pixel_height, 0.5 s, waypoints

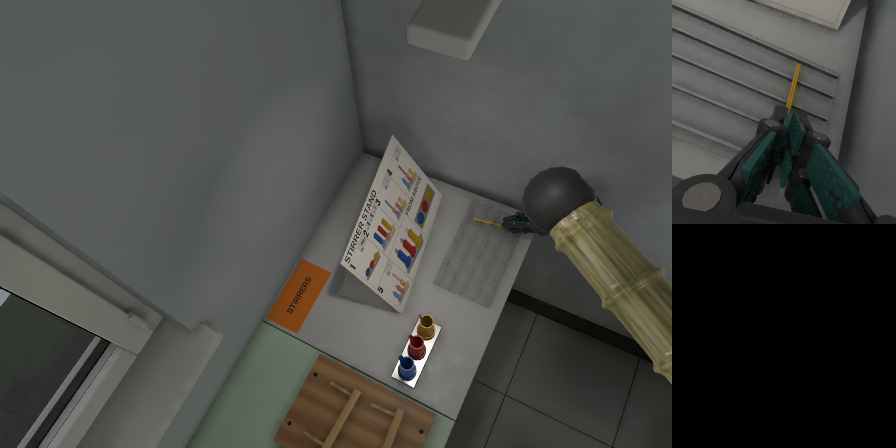R 322 1425 691, -60 77 24, 36 0 93, 5. Base. Camera 1467, -12 88 45, 99 13 0

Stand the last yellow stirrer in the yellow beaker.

R513220065500500500495 B500500500
